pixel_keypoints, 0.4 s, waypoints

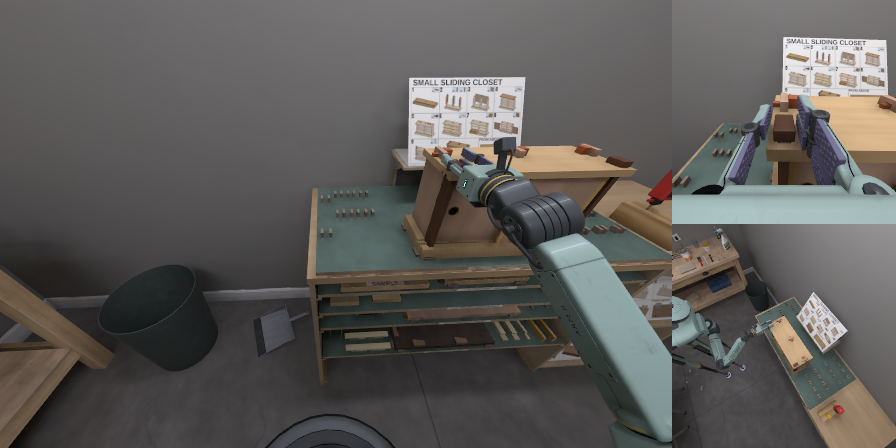R 281 -149 522, -5 -59 80, 100 -4 3, 33. Base. Camera 511, 0 -80 -60

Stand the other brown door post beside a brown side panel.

R651438490608405491633403492 B501500500
